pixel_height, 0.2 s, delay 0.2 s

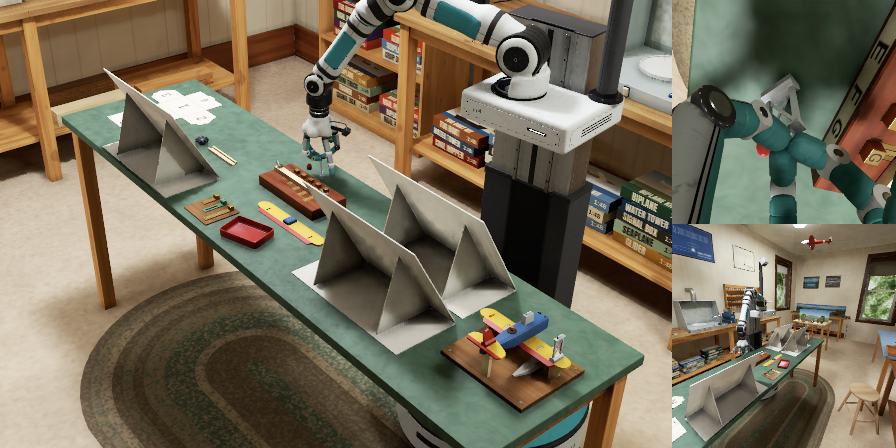R -44 1332 2507, 1 100 0, -100 1 -3, 3, tips 0 -8 133, 109 -35 132, 7 8 134, -7 8 134, -108 -35 134. Base. Camera 1395, 0 53 85, 100 0 0

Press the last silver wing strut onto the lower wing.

R319158063500500500497t500504497i491503507m496496496r503496496l510503507 B500500500
